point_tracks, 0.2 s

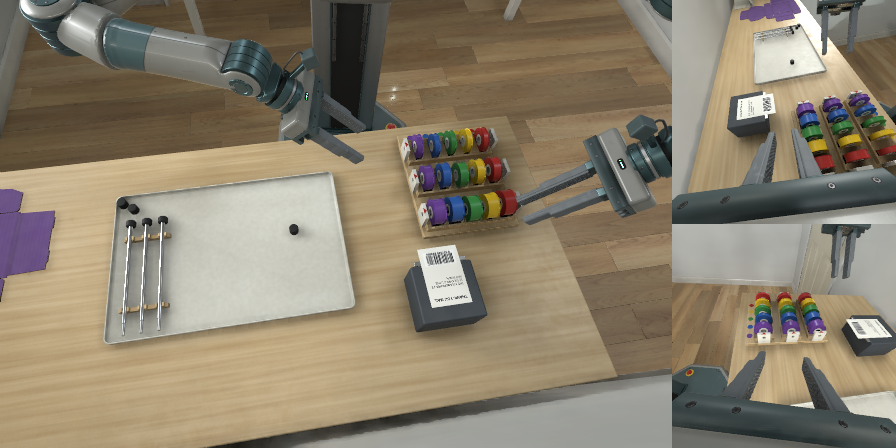R 42 -167 808, 73 35 59, -8 90 -43, 66. L 343 -27 707, -68 38 63, -10 -90 43, 28. Base. Camera 786, 2 -43 -90
0: (310.6, 110.7, 0.737)
1: (357.0, 124.3, 0.826)
2: (354.7, 158.5, 0.789)
10: (602.2, 177.5, 0.631)
11: (523.8, 196.2, 0.717)
12: (532.1, 220.0, 0.697)
base: (0.000, 0.000, 0.000)

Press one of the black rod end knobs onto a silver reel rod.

0: (310.5, 110.3, 0.737)
1: (356.9, 124.0, 0.826)
2: (354.6, 158.0, 0.789)
10: (602.8, 176.7, 0.630)
11: (524.1, 195.5, 0.716)
12: (532.5, 219.3, 0.695)
base: (0.016, -0.002, -0.109)
